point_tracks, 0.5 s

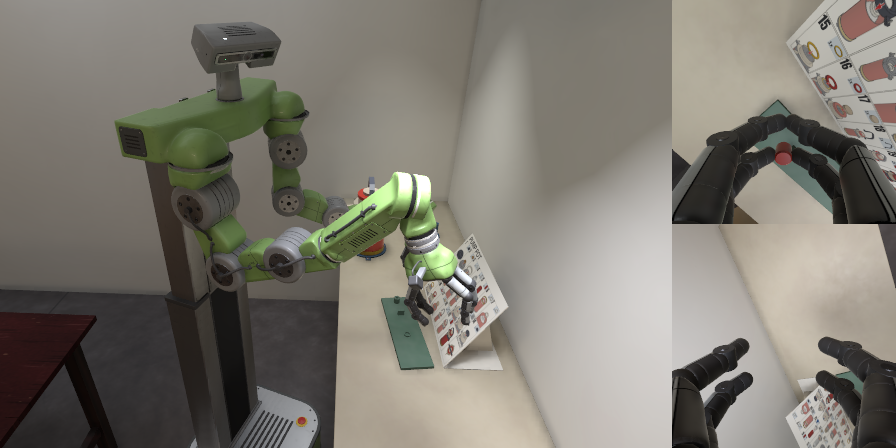R 214 173 839, 35 88 31, -83 14 53, 64, tips 19 -40 146, 18 40 146, -18 40 146, -18 -40 146. L 295 164 1610, -2 87 49, 78 32 -53, 0, tips 18 8 146, 18 -5 146, -18 -15 146, -18 15 146. Base. Camera 1086, 2 -87 -49
0: (427.8, 259.3, 0.801)
1: (466.8, 311.5, 0.816)
2: (424.9, 312.8, 0.861)
3: (0.019, -0.040, 0.146)
4: (0.018, 0.040, 0.146)
5: (-0.018, 0.040, 0.146)
6: (-0.018, -0.040, 0.146)
10: (417.6, 239.4, 1.551)
11: (416.4, 267.9, 1.605)
12: (411.7, 265.9, 1.615)
13: (0.018, 0.008, 0.146)
14: (0.018, -0.005, 0.146)
15: (-0.018, -0.015, 0.146)
16: (-0.018, 0.015, 0.146)
base: (0.000, 0.000, 0.000)

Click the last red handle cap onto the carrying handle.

0: (427.8, 259.1, 0.801)
1: (466.9, 311.3, 0.816)
2: (424.9, 312.7, 0.861)
6: (-0.018, -0.041, 0.146)
10: (409.1, 215.6, 1.600)
11: (408.1, 243.7, 1.655)
12: (403.2, 242.2, 1.663)
13: (0.018, 0.005, 0.145)
14: (0.018, 0.000, 0.144)
15: (-0.018, -0.010, 0.145)
16: (-0.018, 0.011, 0.144)
